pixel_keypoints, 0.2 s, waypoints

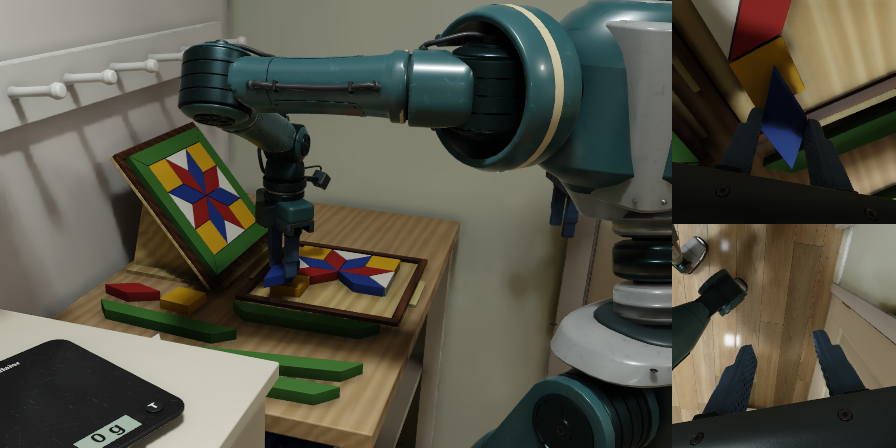R 408 1 1370, -5 94 34, -7 -35 94, 52. L -88 68 1256, -5 94 35, 56 31 -77, 37. Base. Camera 567, 4 -94 -35

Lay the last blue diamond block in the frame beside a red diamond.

R733404500 L476456522481565522467548520 B500500500
